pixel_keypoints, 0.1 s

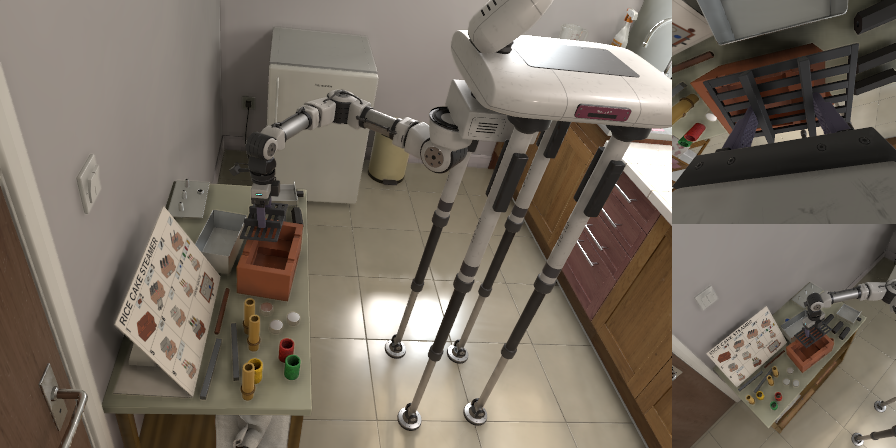R -206 -25 1501, -4 81 58, 9 -58 81, 74. Base. Camera 1113, 12 -77 -62

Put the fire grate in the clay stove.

R433450483432516485438490481 B500500500
